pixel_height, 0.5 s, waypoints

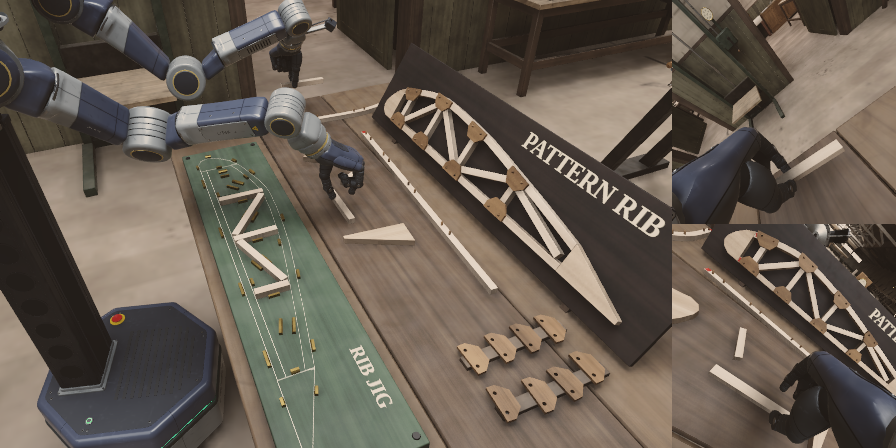R 0 609 876, -1 100 -1, 93 1 38, 16, tips 15 25 124, 15 69 126, 7 43 74, -10 40 66, -22 39 60. L -134 570 1367, 0 100 0, 36 0 -93, 2, tips 15 -34 124, 16 -57 125, 6 -45 63, -10 -43 56, -22 -42 51. Base. Camera 659, -1 62 78, 100 2 0

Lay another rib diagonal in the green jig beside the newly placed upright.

R342195037501499500501t500500500i500500500r500500499l500500500 L292080090500500500498t503483494i503516493m500501500r500500500l500500500 B500500500
